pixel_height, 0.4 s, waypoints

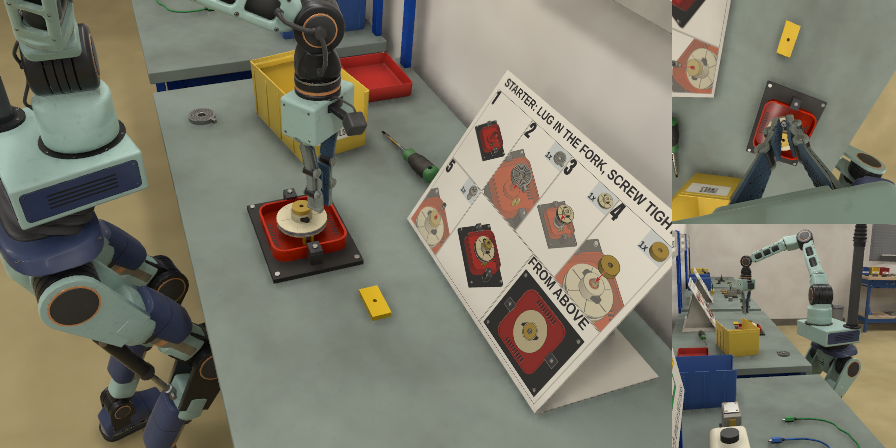R -24 612 821, 0 100 1, -60 1 -80, 9. Base. Camera 729, 0 63 78, 100 0 0

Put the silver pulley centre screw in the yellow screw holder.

R359236102499553500498 B500500500
